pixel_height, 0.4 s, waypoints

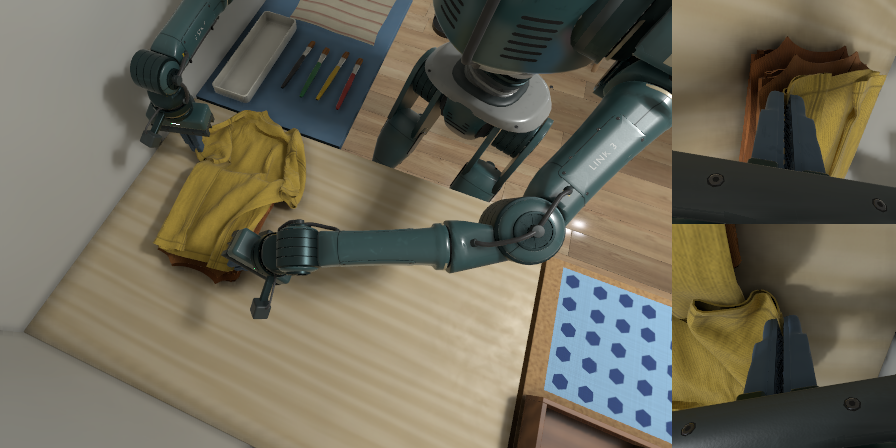R -304 642 452, -4 100 1, -99 -4 11, 3. L -178 619 173, -63 77 12, -71 -63 31, 3. Base. Camera 684, 1 93 38, 100 -1 0

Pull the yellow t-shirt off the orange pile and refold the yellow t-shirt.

R200128105500498502497 L236262065500500500497 B500500500
